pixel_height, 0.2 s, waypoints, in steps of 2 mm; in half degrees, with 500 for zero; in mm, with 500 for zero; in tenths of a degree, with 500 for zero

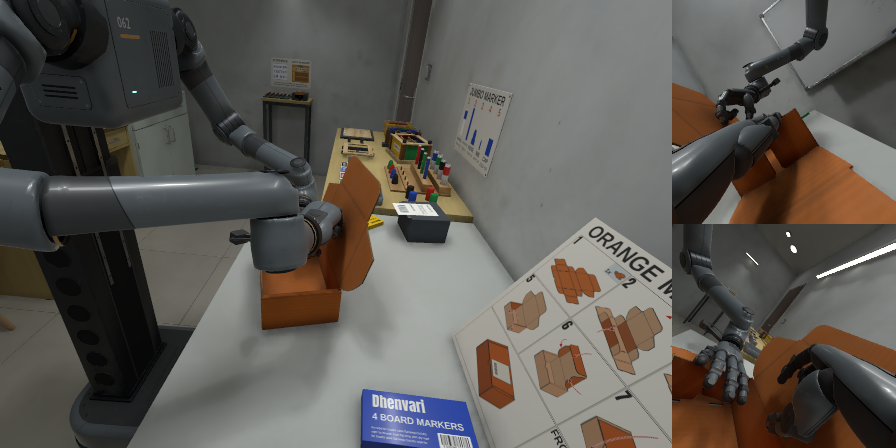R -1 331 562, 20 82 54, 32 -57 75, 25, tips 17 18 124, 26 75 125, 6 44 75, -13 40 67. L -83 445 658, -8 80 -59, -11 58 80, 27, tips 53 -104 74, 33 -142 97, 6 -153 101, -22 -142 99. Base. Camera 1249, 4 47 88, 100 -8 0

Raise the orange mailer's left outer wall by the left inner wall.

R319237459500500500499t500500500i501500500m500500499r500500501 L286257398501500502499t499500500i500500500m500501501r500500499 B500500500
